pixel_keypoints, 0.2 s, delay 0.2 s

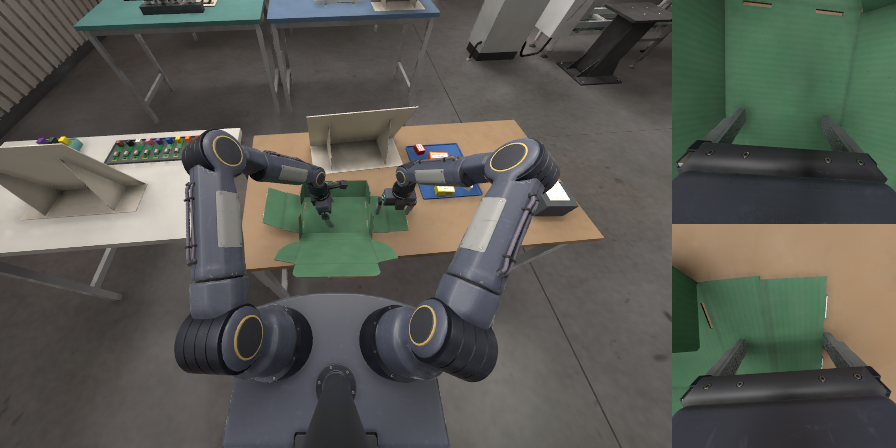R 227 -51 903, -3 49 87, 100 0 4, 110. L -20 -48 902, 26 48 84, 1 87 -50, 110. Base. Head 0 60. Camera 776, 0 -50 -87

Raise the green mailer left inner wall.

R563454504539481502571481503 L485457507494505503494461509 B500500500
